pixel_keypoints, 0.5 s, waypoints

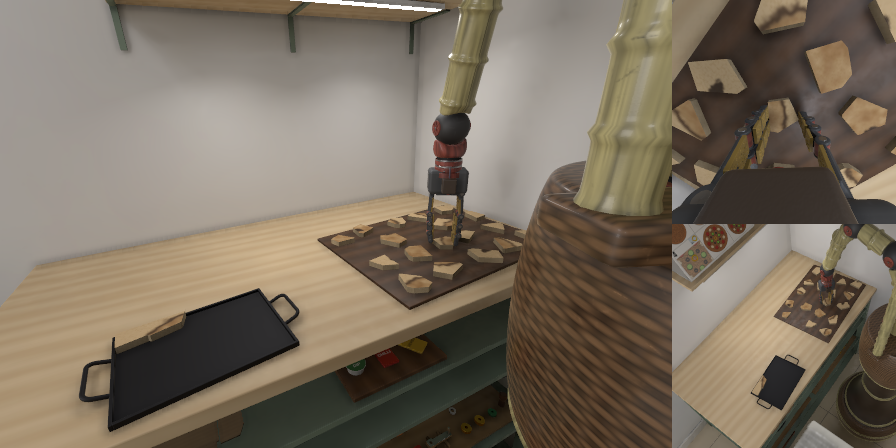R 285 30 849, 5 93 36, -98 -3 20, 46. Base. Camera 385, -5 -93 -36

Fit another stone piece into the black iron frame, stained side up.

R588437450598507450574504456 B500500500
